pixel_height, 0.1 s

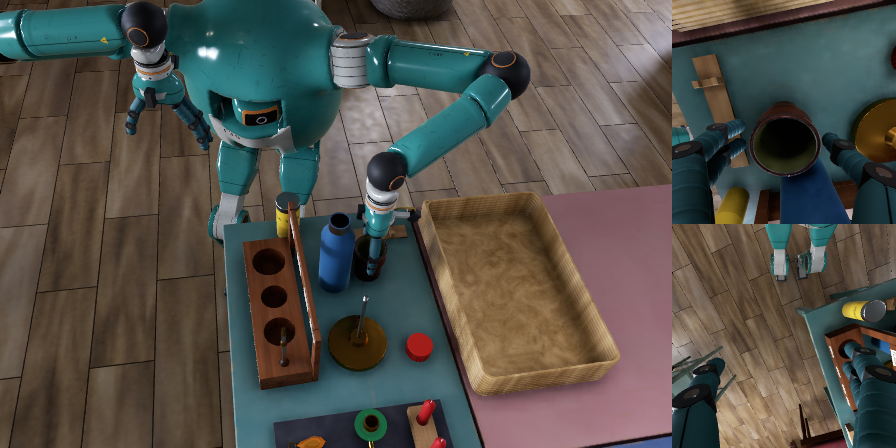R -274 776 831, 0 100 0, 99 0 -15, 126, tips 0 -75 146, 12 74 147, -12 74 147. L 136 986 728, -1 100 -1, -6 -1 -100, 84, tips 0 51 146, 12 -50 147, -12 -50 147. Base. Camera 1069, 5 78 63, 100 -6 0

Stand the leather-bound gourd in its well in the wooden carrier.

L371248083500499500477t500488500i500513500m500512500 B500500500
